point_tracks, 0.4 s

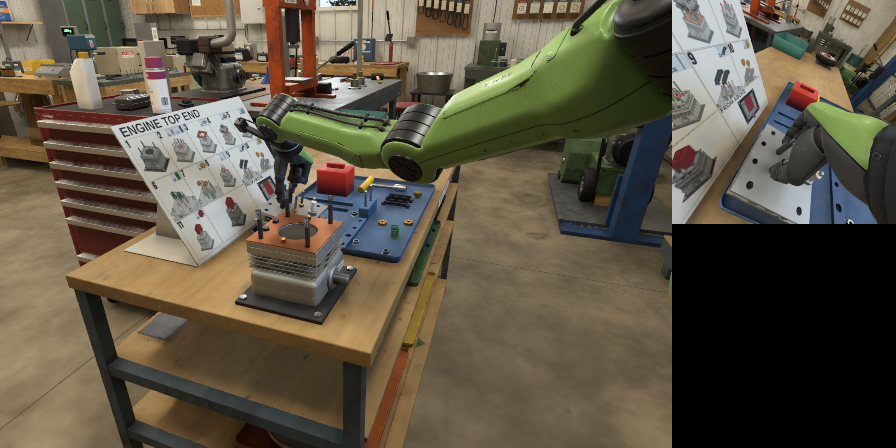R -112 -71 950, -18 86 48, 37 -39 84, 24, tips 14 20 124, 15 73 125, 6 45 63, -10 42 56. Base. Camera 1240, -1 -91 -42
0: (292.6, 140.9, 0.892)
1: (280.7, 194.7, 0.932)
2: (289.9, 188.2, 0.969)
3: (0.014, 0.020, 0.124)
4: (0.015, 0.073, 0.125)
5: (0.006, 0.045, 0.063)
6: (-0.010, 0.042, 0.056)
base: (0.000, 0.000, 0.000)

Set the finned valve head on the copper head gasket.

0: (292.9, 137.0, 0.888)
1: (282.5, 190.0, 0.934)
2: (288.6, 185.9, 0.958)
3: (0.019, 0.057, 0.111)
4: (0.020, 0.039, 0.112)
6: (-0.010, 0.041, 0.056)
